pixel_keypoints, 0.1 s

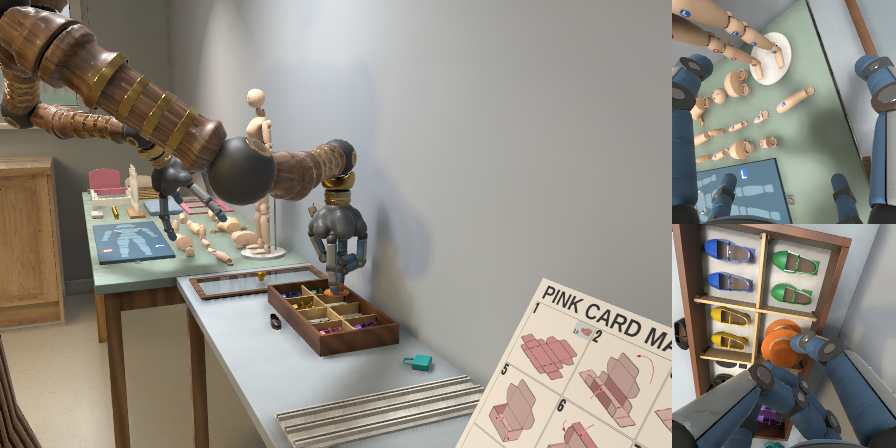R 3 130 1432, 0 98 20, 98 5 -21, 0, tips 0 35 114, 25 -1 185, 0 -8 139, -23 -1 184. L -386 -46 1763, 38 66 64, 70 24 -67, 195, tips 0 110 179, 110 0 179, 0 -110 179, -110 0 179. Base. Camera 500, 0 -98 -21

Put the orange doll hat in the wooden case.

R501513501t500499506i490500496m500492488r511500495 L340429500385488500343462500 B500500500
